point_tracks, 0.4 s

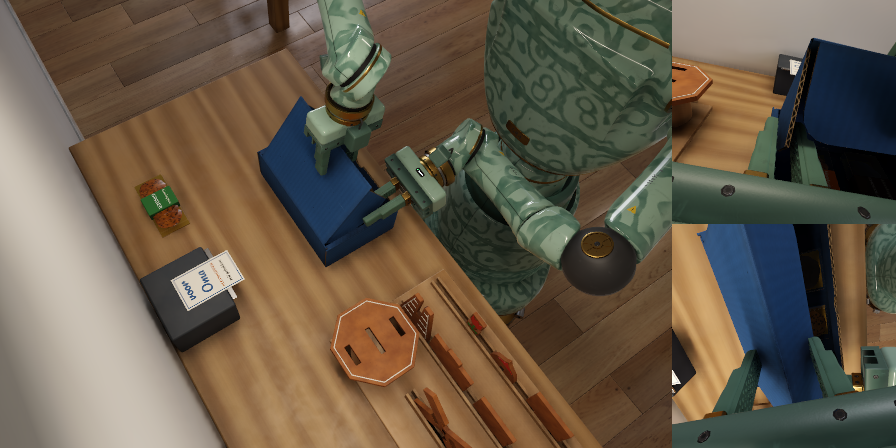R 1 -105 935, -12 50 86, 83 -42 37, 48. L 50 -18 951, -84 54 -7, -52 -76 39, 14. Base. Camera 1793, 3 -45 -89
0: (346.1, 108.5, 0.833)
1: (318.0, 166.6, 0.923)
2: (353.0, 150.5, 0.948)
10: (426.2, 173.6, 0.959)
11: (360.1, 204.5, 0.958)
12: (371.2, 220.1, 0.945)
base: (0.000, 0.000, 0.000)

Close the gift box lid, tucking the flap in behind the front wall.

0: (344.7, 109.6, 0.835)
1: (316.8, 167.2, 0.925)
2: (351.7, 151.3, 0.950)
10: (435.2, 168.0, 0.959)
11: (369.2, 199.0, 0.958)
12: (380.4, 214.6, 0.945)
